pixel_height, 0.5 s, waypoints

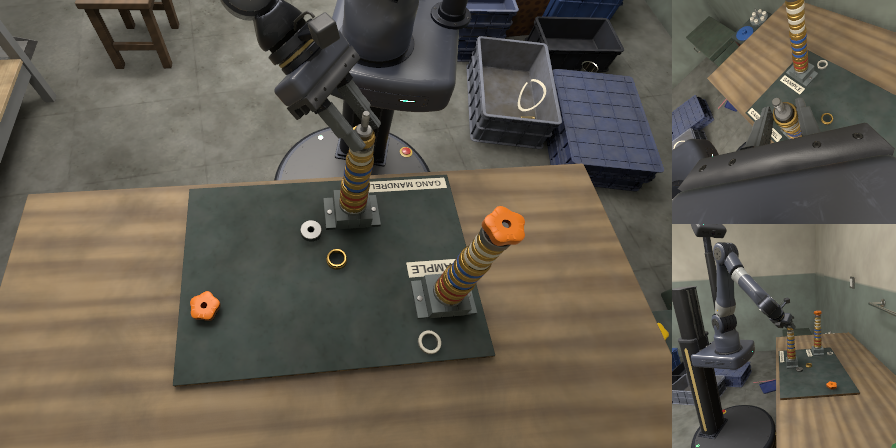R 54 436 379, 65 65 -39, -51 -1 -86, 35. Base. Camera 674, 4 88 47, 100 -4 0

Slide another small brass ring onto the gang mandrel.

R361135228500500500513 B500500500
